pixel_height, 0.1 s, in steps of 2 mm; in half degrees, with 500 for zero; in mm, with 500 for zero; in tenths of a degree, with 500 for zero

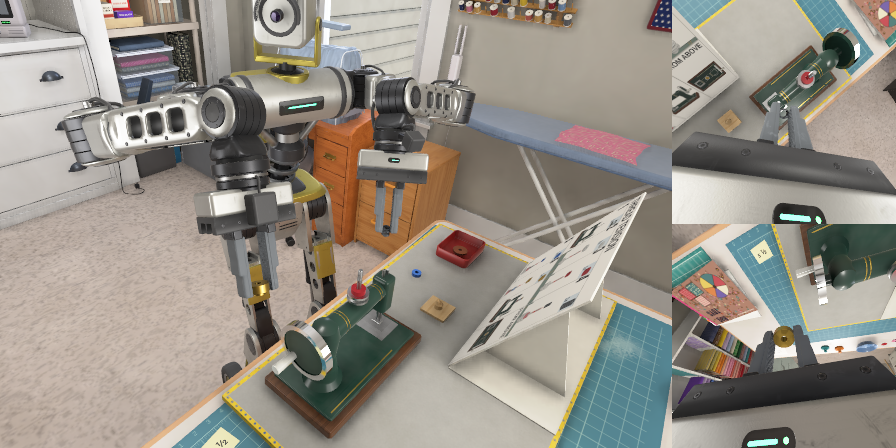R -77 360 407, 17 89 -42, 75 16 64, 27. L 106 388 596, -3 88 -47, -100 -1 4, 13. Base. Camera 1519, 3 55 84, 100 -6 0

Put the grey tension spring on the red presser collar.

R257282579500500500491 L372241564499500500497 B500500500
